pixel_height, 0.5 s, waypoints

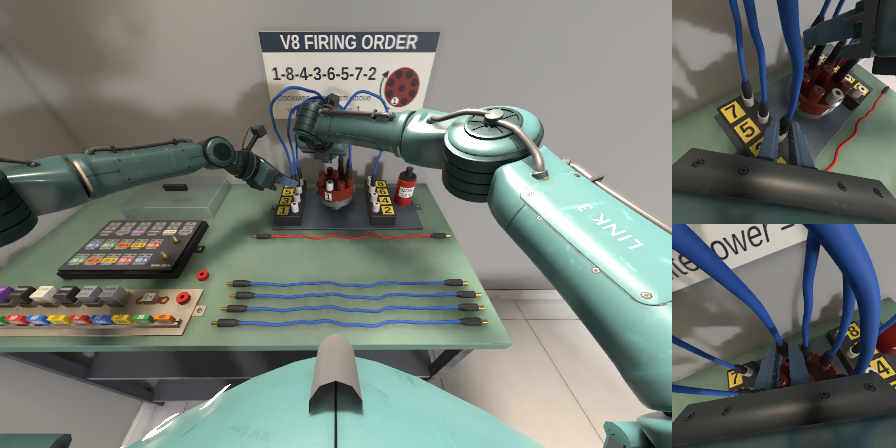R -17 288 603, 14 65 75, 98 0 -18, 14. L -126 343 540, 60 64 49, 64 -1 -77, 14. Base. Head 0 43. Camera 459, 0 68 73, 100 0 0

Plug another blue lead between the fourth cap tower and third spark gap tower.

R329154166500500500486 L290182112500500500486 B500500500
